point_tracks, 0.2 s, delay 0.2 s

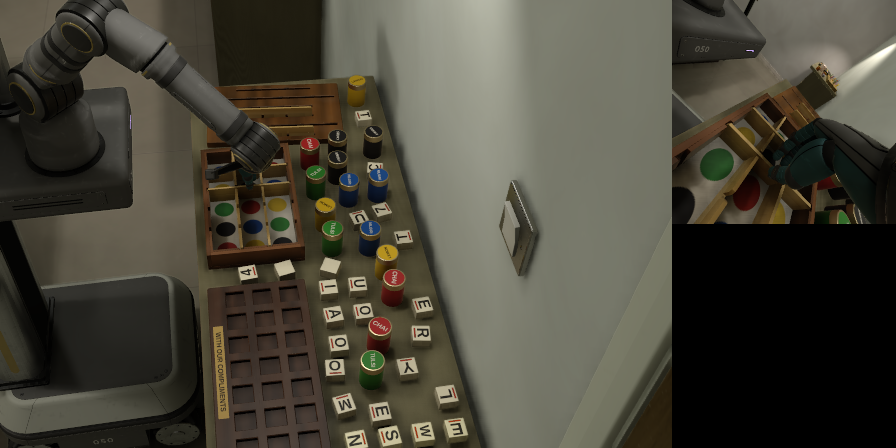R -164 -82 1535, -2 65 76, -16 -75 64, 8, tips 12 29 104, 17 49 105, 3 50 105. Base. Camera 1139, 3 -67 -74
0: (243.6, 132.2, 1.443)
1: (248.2, 184.7, 1.526)
2: (246.8, 173.9, 1.543)
3: (0.012, 0.029, 0.104)
4: (0.017, 0.049, 0.105)
5: (0.003, 0.050, 0.105)
base: (0.000, 0.000, 0.000)

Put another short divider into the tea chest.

0: (253.5, 97.9, 1.481)
1: (257.4, 151.1, 1.563)
2: (256.4, 139.5, 1.583)
3: (0.013, 0.027, 0.104)
4: (0.017, 0.051, 0.105)
5: (0.003, 0.051, 0.105)
